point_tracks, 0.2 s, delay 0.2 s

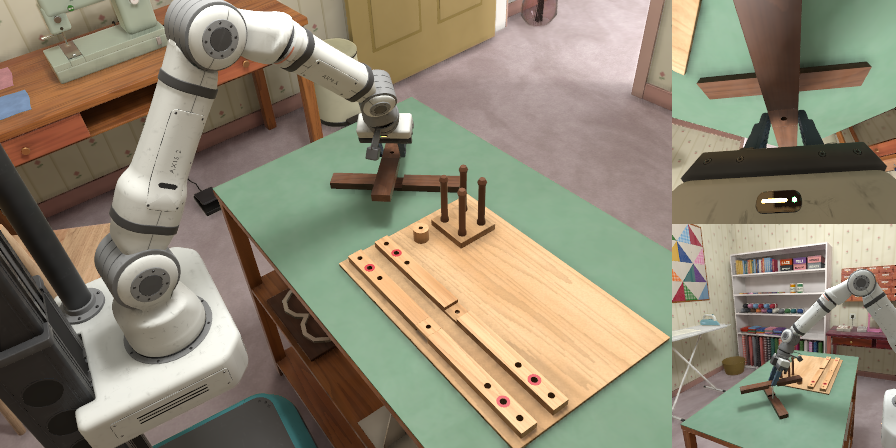R 123 -163 1340, 22 38 90, -97 -5 26, 40. Base. Camera 873, -14 -74 -65
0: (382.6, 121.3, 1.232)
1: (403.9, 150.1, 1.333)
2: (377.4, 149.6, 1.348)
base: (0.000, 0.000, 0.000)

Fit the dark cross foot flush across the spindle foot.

0: (383.2, 129.5, 1.246)
1: (401.0, 157.3, 1.348)
2: (381.1, 156.9, 1.360)
